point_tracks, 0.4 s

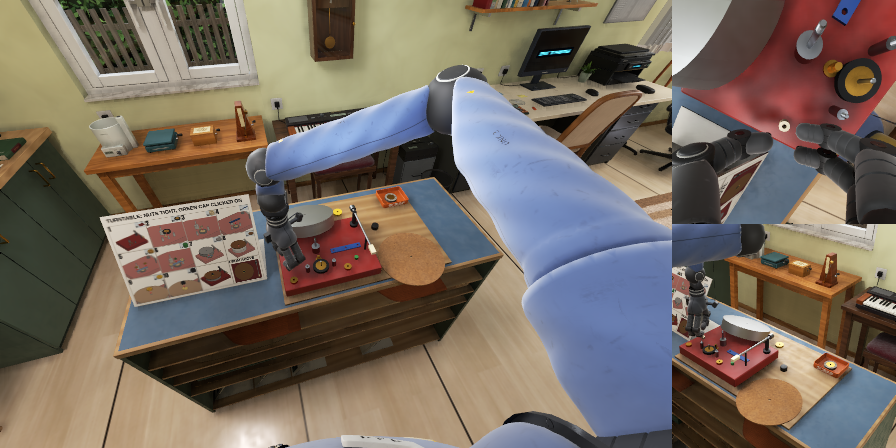R -165 114 900, 0 69 72, 66 54 -52, 25, tips 0 -24 158, 15 23 160, -15 23 160. Base. Head -7 46. Camera 1675, 0 -69 -72
0: (279.8, 233.4, 0.813)
1: (281.6, 253.2, 0.912)
2: (289.2, 261.4, 0.888)
3: (0.000, -0.024, 0.158)
4: (0.015, 0.023, 0.160)
5: (-0.015, 0.023, 0.160)
base: (0.000, 0.000, 0.000)
head: (-0.118, 0.799)

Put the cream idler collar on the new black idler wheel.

0: (281.2, 239.4, 0.836)
1: (282.8, 258.2, 0.935)
2: (290.1, 266.1, 0.912)
4: (0.015, 0.022, 0.160)
